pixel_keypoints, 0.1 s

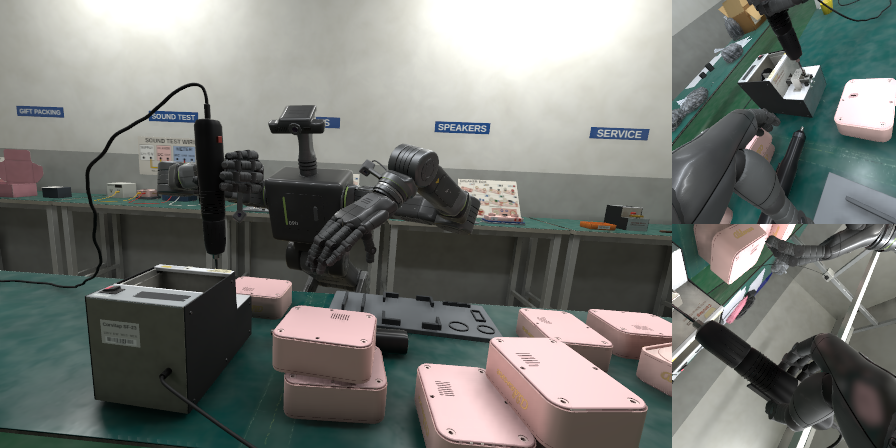R -201 -70 523, -40 12 -91, 91 14 -38, 40, tips 16 20 125, 21 75 126, 4 75 125, -13 74 122, -27 70 109. L 12 70 585, -21 95 24, 78 1 62, 96, tips 15 22 118, 21 -115 119, 4 -116 120, -13 -116 117, -29 -113 96. Base. Camera 303, 5 -98 -17

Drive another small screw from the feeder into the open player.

R422435500367433494388436506t497520495i500487498m500495499r500497500l500500500 L520461501t500499500i500501500m500500500r500500500l500499499 B500500500
